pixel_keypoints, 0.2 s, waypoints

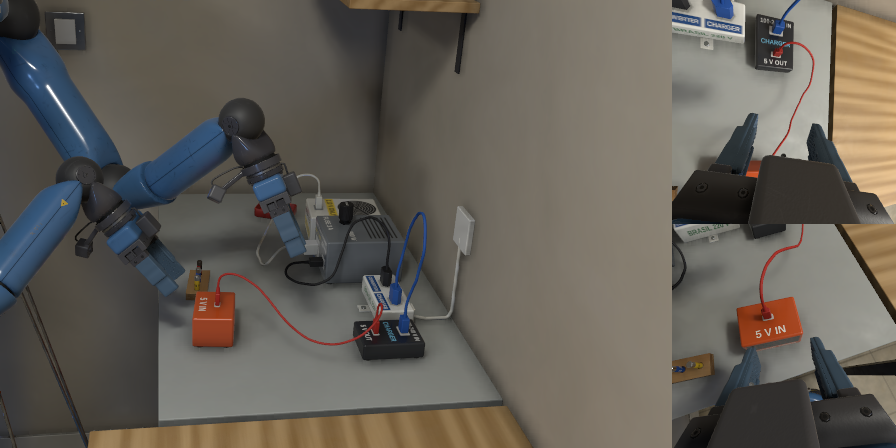R -280 93 1429, 62 74 25, 2 31 -95, 60. L -67 34 1408, 39 91 16, 5 15 -99, 60. Base. Camera 782, 7 -92 -39

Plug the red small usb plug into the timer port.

done
